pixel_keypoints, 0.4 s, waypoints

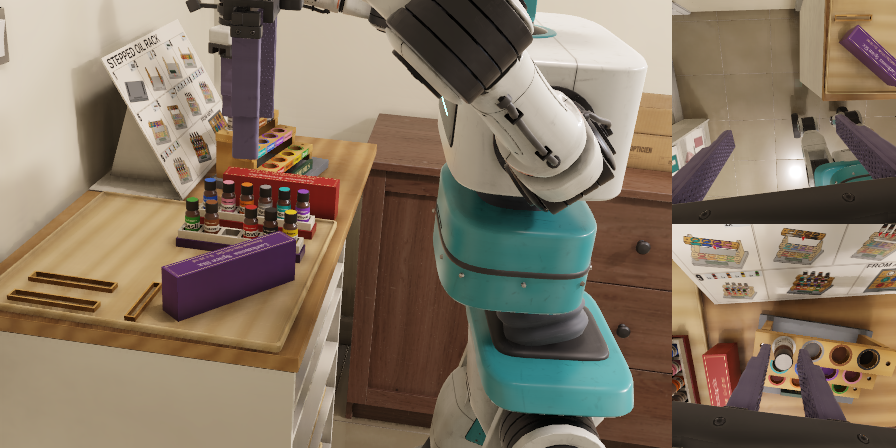R -203 -232 1646, -7 91 42, 36 -37 86, 34. L -85 -104 863, -6 91 41, 4 -41 91, 128. Base. Camera 631, 6 -91 -41

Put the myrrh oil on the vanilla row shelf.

R399230498392324499403316496 L421177500
